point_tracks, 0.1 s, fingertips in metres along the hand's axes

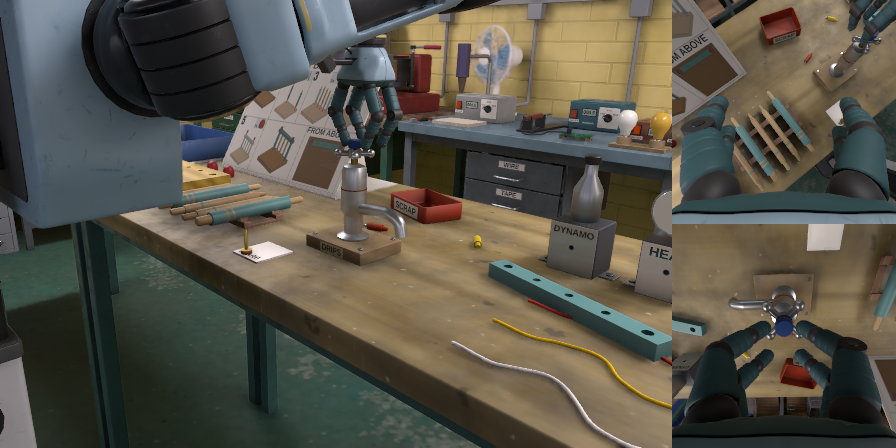R 43 -133 881, -1 95 30, -67 -23 71, 25, tips 18 -21 132, 19 20 131, -19 20 131, -19 -20 131. L -163 -252 998, 58 76 29, 9 30 -95, 112, tips 19 66 131, 19 -66 131, -19 -66 131, -19 66 131. Base. Camera 1174, 1 -95 -30
0: (364.8, 55.3, 0.845)
1: (373.5, 138.5, 0.866)
2: (352.9, 134.9, 0.897)
3 thumb: (0.018, -0.021, 0.132)
4 index: (0.019, 0.020, 0.131)
5 middle: (-0.019, 0.020, 0.131)
6 ring: (-0.019, -0.020, 0.131)
10: (196.4, 18.4, 0.963)
11: (238.5, 80.4, 0.936)
12: (243.8, 75.8, 1.061)
13 thumb: (0.019, 0.066, 0.131)
14 index: (0.019, -0.066, 0.131)
15 middle: (-0.019, -0.066, 0.131)
16 ring: (-0.019, 0.066, 0.131)
base: (0.000, 0.000, 0.000)

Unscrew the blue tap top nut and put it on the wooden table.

0: (364.7, 55.1, 0.845)
1: (372.9, 138.2, 0.866)
2: (353.0, 134.8, 0.897)
3 thumb: (0.018, -0.018, 0.131)
4 index: (0.019, 0.018, 0.131)
5 middle: (-0.019, 0.018, 0.131)
6 ring: (-0.019, -0.018, 0.131)
